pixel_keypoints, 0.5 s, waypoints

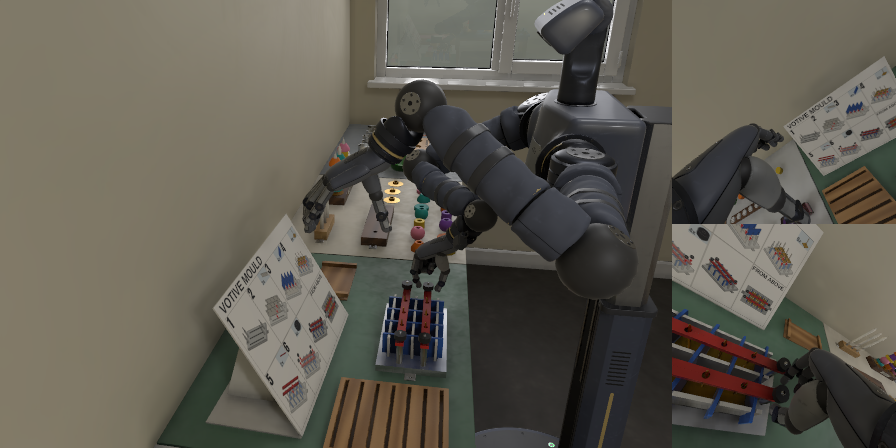R 223 147 1427, 0 91 41, -91 -17 39, 18, tips 15 24 124, 15 70 126, 7 44 68, -10 42 60, -22 40 54. L 21 -2 943, 1 91 41, 98 6 -16, 96, tips 15 12 123, 21 -106 124, 4 -106 125, -13 -107 122, -28 -104 102. Base. Camera 813, -1 -91 -41

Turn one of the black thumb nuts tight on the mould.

R594519498600588497582582499t500500500i500500500m500499506r500499505l500500505 L512389499548500499477493499 B500500500
